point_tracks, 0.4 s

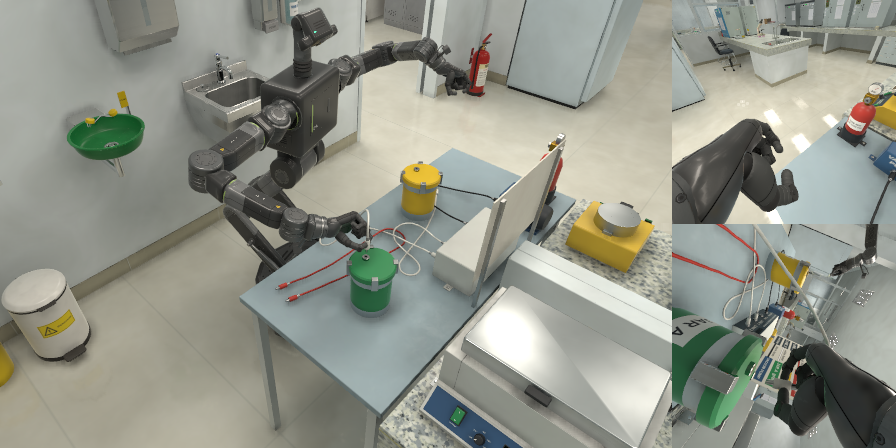R 96 56 1325, 84 53 -14, 47 -57 68, 2, tips 16 34 106, 22 57 108, 6 46 62, -10 43 55, -22 42 50. L 482 -499 1876, 24 95 19, -89 29 -34, 15, tips 17 -26 107, 17 -68 107, 6 -43 74, -10 -40 66, -21 -39 59. Base. Camera 1126, 0 -76 -64
0: (333.4, 220.2, 1.341)
1: (368.2, 245.9, 1.317)
2: (371.6, 241.1, 1.332)
3: (0.016, 0.034, 0.106)
4: (0.022, 0.057, 0.108)
5: (0.006, 0.046, 0.062)
6: (-0.010, 0.043, 0.055)
7: (-0.022, 0.042, 0.050)
10: (453.1, 63.2, 1.853)
11: (455.3, 95.5, 1.870)
12: (462.6, 93.7, 1.882)
13: (0.017, -0.026, 0.107)
14: (0.017, -0.068, 0.107)
15: (0.006, -0.043, 0.074)
16: (-0.010, -0.040, 0.066)
17: (-0.021, -0.039, 0.059)
base: (0.000, 0.000, 0.000)

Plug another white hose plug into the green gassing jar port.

0: (332.6, 221.0, 1.338)
1: (368.1, 246.4, 1.322)
2: (371.2, 241.3, 1.334)
3: (0.019, 0.045, 0.101)
4: (0.021, 0.047, 0.102)
6: (-0.011, 0.043, 0.055)
13: (0.016, -0.025, 0.107)
14: (0.017, -0.068, 0.108)
15: (0.006, -0.044, 0.074)
16: (-0.010, -0.041, 0.066)
